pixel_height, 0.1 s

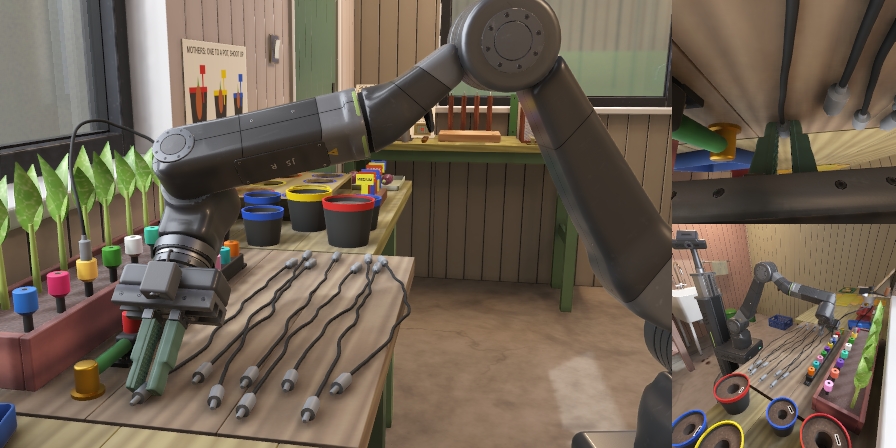R -190 298 612, -15 71 -69, 98 0 -21, 11. Base. Camera 314, 0 22 98, 100 0 0

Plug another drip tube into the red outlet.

R145363034504496503489 B500500500
